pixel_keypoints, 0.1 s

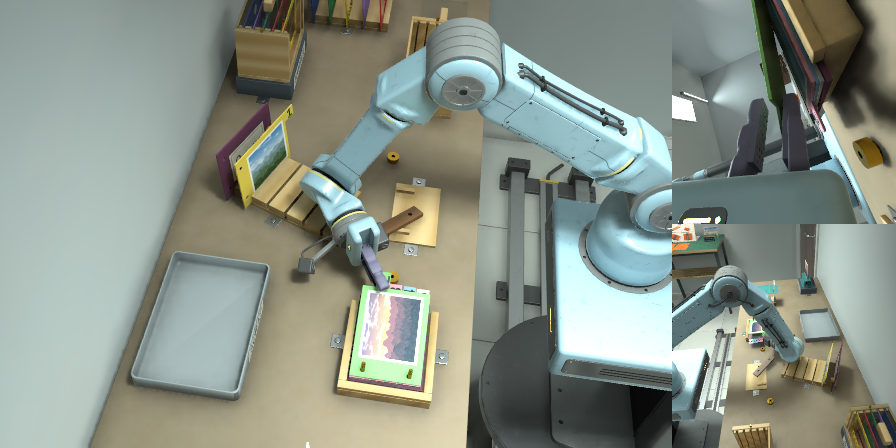R 69 96 1205, 40 84 -37, -1 41 91, 15. Camera 1859, 3 -62 -78

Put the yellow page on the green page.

R514480504546573508544584512
